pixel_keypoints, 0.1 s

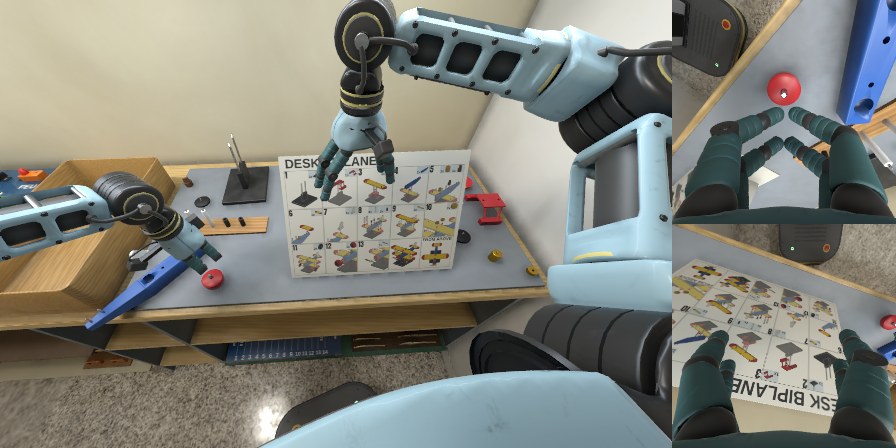R 36 -83 445, 0 64 77, -94 27 -23, 112, tips 19 -66 131, 19 66 131, -19 66 131, -19 -66 131. L -296 81 545, 9 55 83, -76 -50 41, 4, tips 19 12 129, 19 -8 127, -19 -8 127, -19 8 127. Base. Head -21 50. Camera 574, 0 -63 -77

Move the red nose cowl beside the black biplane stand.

R523339499549421499485445499 L339513508368546512378559500t500506502i500490504m500490504r500510504
